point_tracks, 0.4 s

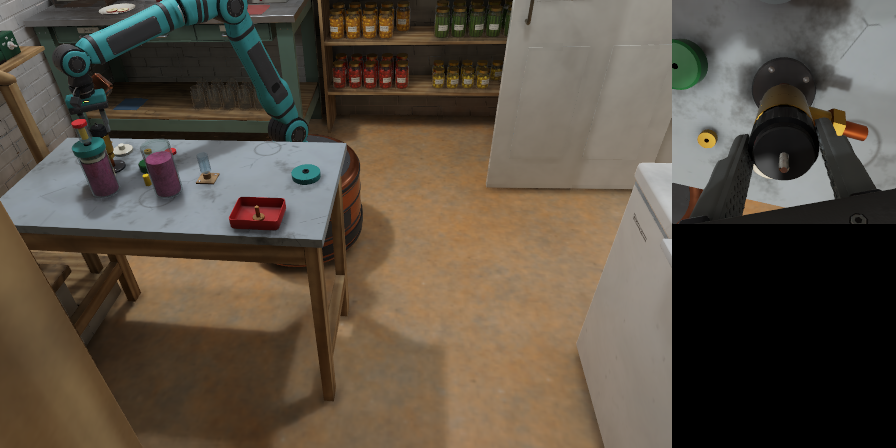R -761 -302 1628, 6 78 62, -93 27 -25, 47. Base. Camera 1674, -6 -78 -62
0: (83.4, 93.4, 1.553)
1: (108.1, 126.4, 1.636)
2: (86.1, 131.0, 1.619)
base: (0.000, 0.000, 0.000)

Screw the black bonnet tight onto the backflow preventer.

0: (83.5, 93.5, 1.554)
1: (103.7, 130.6, 1.616)
2: (90.6, 127.1, 1.641)
